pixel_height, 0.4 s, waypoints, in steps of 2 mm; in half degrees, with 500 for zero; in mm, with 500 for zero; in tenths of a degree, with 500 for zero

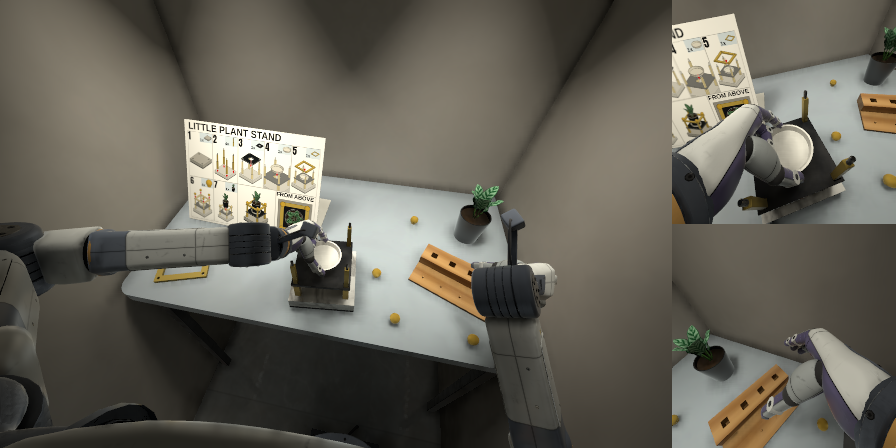R 350 487 310, 6 76 64, 100 0 -10, 96, tips 15 -12 123, 21 106 124, 4 106 125, -13 107 122, -28 104 102. L -32 536 380, 47 88 -4, -8 0 -100, 53, tips 16 -1 125, 15 -93 125, 6 -43 66, -10 -42 58, -20 -37 57. Base. Camera 1480, 0 75 66, 100 0 0

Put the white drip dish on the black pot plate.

R505267497500500500500t500500500i500500500r500500500 L322257464500500500485t501484500i501516501m500500500r500500500l501500500 B500500500
